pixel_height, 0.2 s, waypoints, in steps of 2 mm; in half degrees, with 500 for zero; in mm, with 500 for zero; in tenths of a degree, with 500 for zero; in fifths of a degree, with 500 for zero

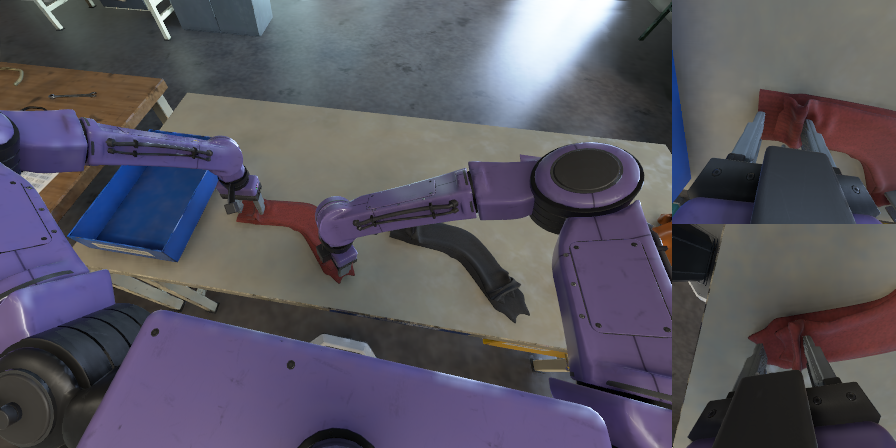R 3 623 244, 0 100 1, -50 -1 87, 53. L -248 623 410, 0 100 1, 100 0 -8, 54. Base. Head 12 60. Camera 1466, 0 87 50, 100 0 0

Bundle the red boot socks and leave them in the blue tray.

R336261419502501501500 L250208420499500497500 B500500500
